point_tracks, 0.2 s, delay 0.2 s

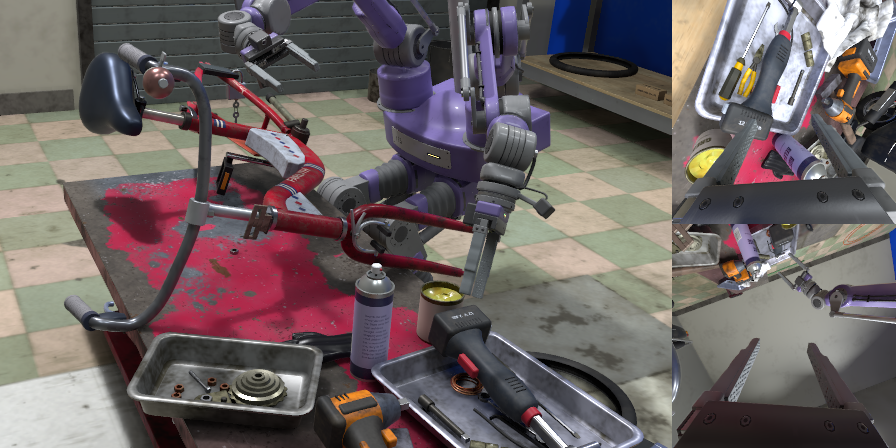R -75 -273 1574, 54 49 -68, 81 -53 26, 70. L 221 105 1381, -26 96 -4, -36 -14 -92, 80. Camera 815, 6 -91 -40
0: (262.9, 51.7, 1.656)
1: (274.2, 86.7, 1.563)
2: (314.2, 63.0, 1.586)
10: (490.6, 216.2, 1.386)
11: (464.9, 285.6, 1.335)
12: (478.2, 289.8, 1.428)

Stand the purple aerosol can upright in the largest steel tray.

0: (262.9, 51.7, 1.657)
1: (274.1, 86.7, 1.563)
2: (314.2, 63.0, 1.586)
10: (484.8, 202.2, 1.388)
11: (459.9, 271.1, 1.336)
12: (457.7, 271.6, 1.435)
